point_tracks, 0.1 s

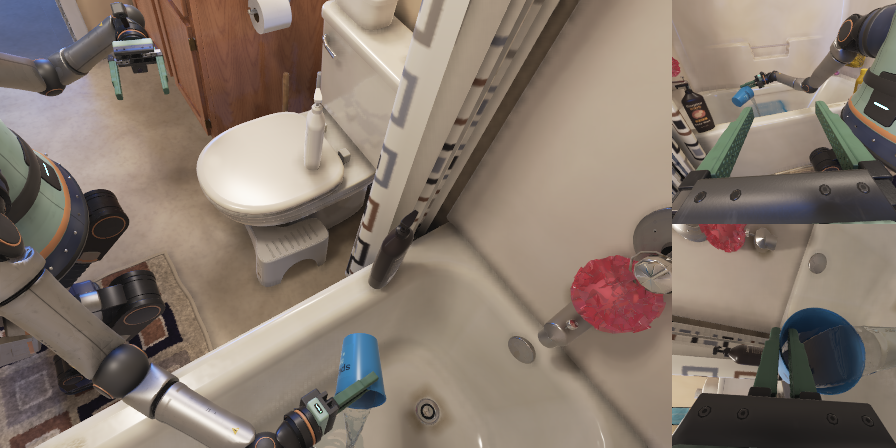R 64 299 781, 78 -31 54, -15 75 64, 10. L -407 -281 867, 33 85 -42, -93 22 -29, 80. Camera 998, 12 -54 -84
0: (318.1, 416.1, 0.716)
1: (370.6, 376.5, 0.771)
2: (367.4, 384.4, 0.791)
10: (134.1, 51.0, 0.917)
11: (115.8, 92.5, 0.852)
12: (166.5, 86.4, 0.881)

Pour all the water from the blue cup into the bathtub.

0: (316.7, 417.5, 0.725)
1: (370.5, 380.0, 0.775)
2: (367.9, 383.6, 0.790)
10: (134.0, 50.9, 0.917)
11: (115.7, 92.4, 0.852)
12: (166.4, 86.3, 0.882)
